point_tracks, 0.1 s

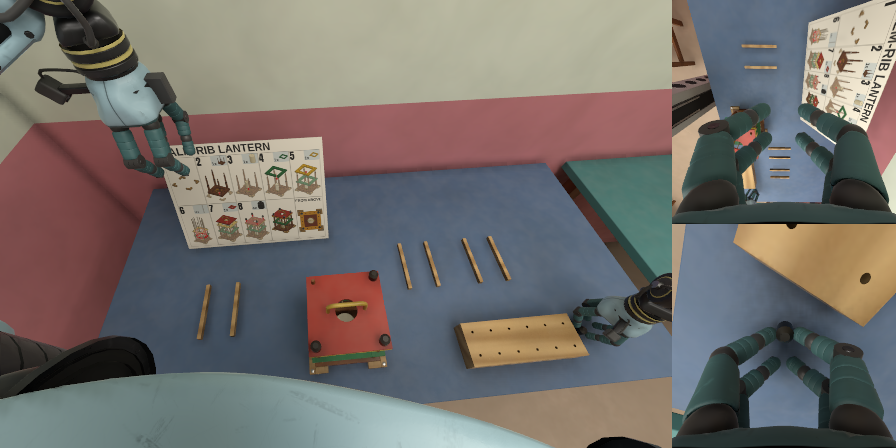R 632 253 671, 0 55 83, -58 -68 45, 15, tips 19 -15 131, 19 17 131, -19 10 130, -19 -12 130. L -248 -100 408, 0 55 83, -9 -83 55, 28, tips 19 22 131, 19 -22 131, -19 -22 131, -19 21 131. Base. Camera 720, 0 -55 -84
0: (632.1, 311.1, 0.571)
1: (595.1, 330.4, 0.663)
2: (581.0, 318.5, 0.679)
3: (0.019, -0.015, 0.131)
4: (0.019, 0.017, 0.131)
5: (-0.019, 0.010, 0.130)
6: (-0.019, -0.012, 0.130)
10: (118.8, 78.3, 0.308)
11: (175.5, 146.8, 0.421)
12: (168.0, 168.7, 0.395)
13: (0.019, 0.022, 0.131)
14: (0.019, -0.022, 0.131)
15: (-0.019, -0.022, 0.131)
16: (-0.019, 0.021, 0.131)
base: (0.000, 0.000, 0.000)

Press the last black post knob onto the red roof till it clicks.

0: (641.4, 308.2, 0.553)
1: (598.9, 325.9, 0.648)
2: (590.3, 318.7, 0.658)
3: (0.019, -0.011, 0.130)
4: (0.019, 0.012, 0.129)
5: (-0.019, 0.010, 0.129)
10: (119.0, 78.3, 0.308)
11: (175.7, 146.7, 0.421)
12: (168.1, 168.7, 0.395)
14: (0.019, -0.023, 0.131)
16: (-0.019, 0.021, 0.130)
